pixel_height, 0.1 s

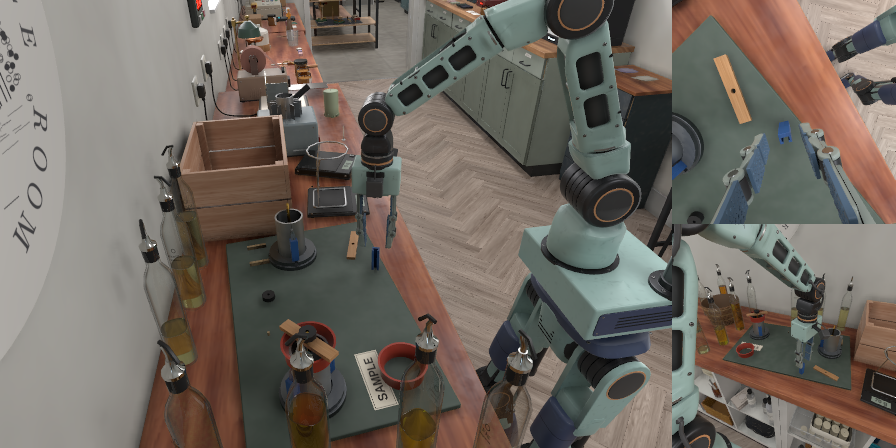R 68 594 836, 0 100 0, 99 0 -17, 43. Base. Camera 691, -2 56 83, 100 3 0

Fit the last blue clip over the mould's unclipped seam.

R375244074500500500500 B500500500
